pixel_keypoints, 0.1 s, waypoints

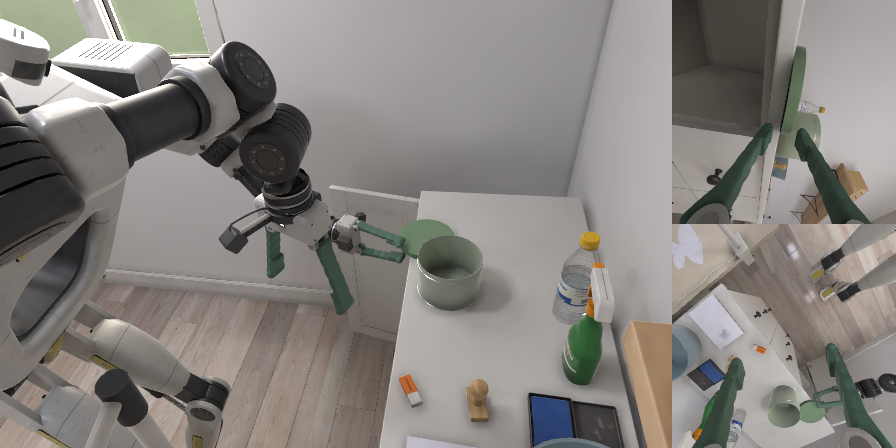R -42 92 740, 12 76 64, -78 -32 53, 124. L 154 63 1206, 86 25 -45, -11 -76 -64, 36. Camera 1644, -11 -76 -64

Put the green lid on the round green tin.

R458500499509618500438564499 L521516501562530511563539493
